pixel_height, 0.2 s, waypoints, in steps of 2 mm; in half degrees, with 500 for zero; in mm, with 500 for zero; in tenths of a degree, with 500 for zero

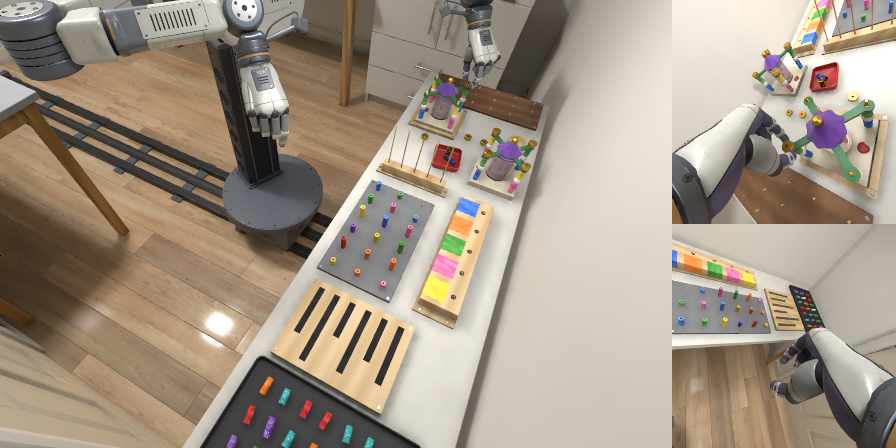R -101 507 589, 1 100 0, 38 0 -92, 17, tips 15 24 125, 15 69 126, 6 43 74, -10 40 66, -22 39 60. L 407 600 943, 0 100 1, -33 -1 94, 7, tips 17 -33 124, 16 -63 125, 7 -45 62, -10 -43 56, -22 -42 50. Base. Camera 1517, 3 81 58, 100 -4 0

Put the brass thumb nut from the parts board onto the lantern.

R278133505500499500501t500500500i500500500m500500500r500499500l500500498 L468082458499568500493t500484495i502517494m500500500r500500500l501500500 B500500500
